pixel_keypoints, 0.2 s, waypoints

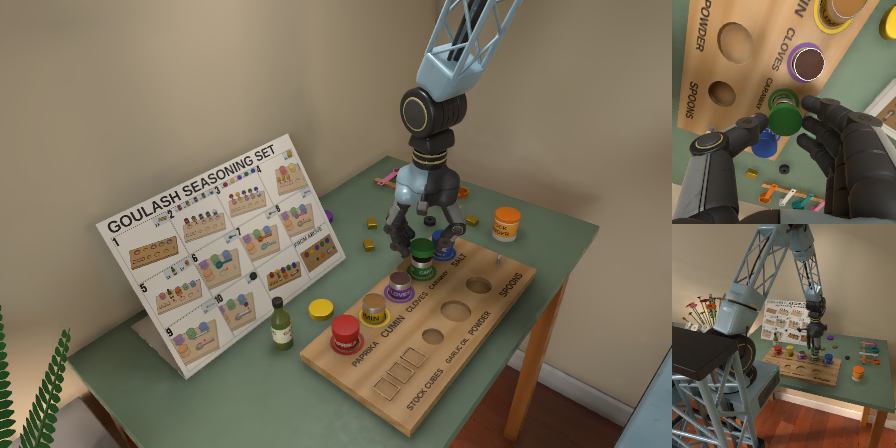R 173 34 950, 5 81 58, -95 -14 27, 45, tips 0 -33 176, 30 31 178, 0 35 178, -30 31 178. Camera 686, -5 -82 -58

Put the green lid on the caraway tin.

R590452506598531508574525503t500502500i500500500m500495499r500499500
